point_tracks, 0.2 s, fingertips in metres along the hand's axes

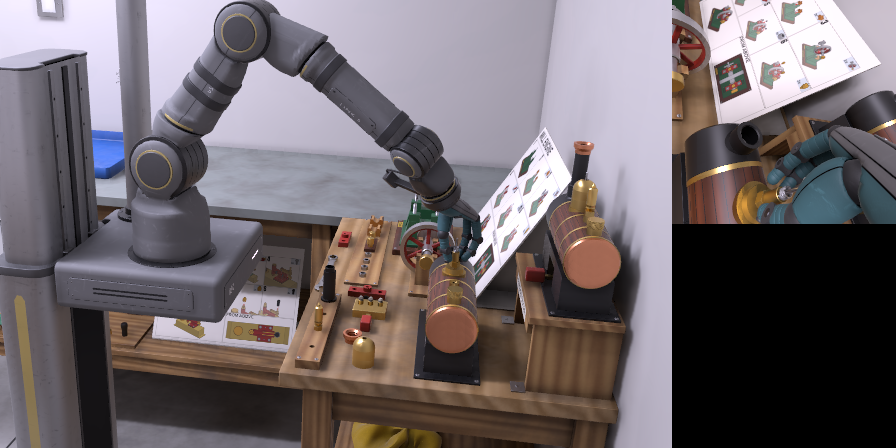R 200 51 1280, -4 94 33, 87 -13 48, 16, tips 12 25 104, 20 54 105, 5 54 105. Base. Camera 636, 4 -94 -34
0: (461.7, 184.6, 1.241)
1: (446.0, 255.3, 1.271)
2: (463.3, 252.2, 1.289)
3 thumb: (0.012, 0.025, 0.104)
4 index: (0.020, 0.054, 0.105)
5 middle: (0.005, 0.054, 0.105)
base: (0.000, 0.000, 0.000)

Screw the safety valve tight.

0: (462.3, 184.6, 1.238)
1: (452.3, 257.1, 1.264)
2: (458.4, 249.8, 1.295)
4 index: (0.020, 0.053, 0.105)
